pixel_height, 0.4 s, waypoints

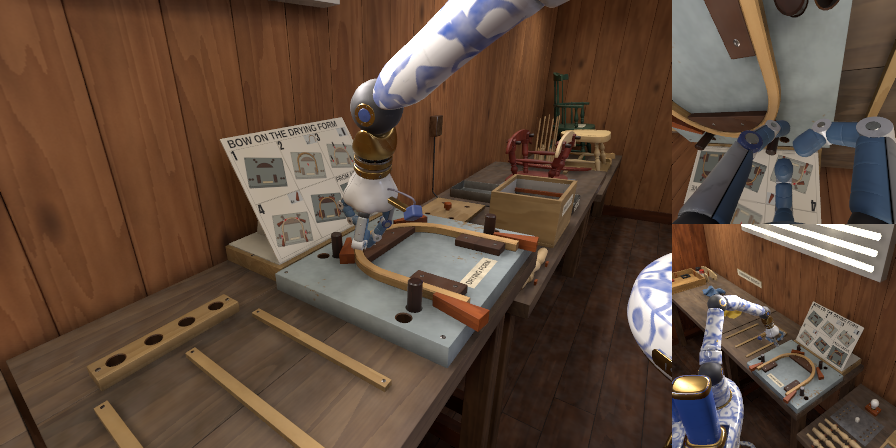R 42 280 612, -5 95 30, -98 0 -18, 10, tips 0 0 147, 16 10 108, -17 9 108. Base. Camera 414, -2 37 93, 100 6 0

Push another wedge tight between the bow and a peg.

R440269121507455492499t500499500i500500500m501500501 B500500500
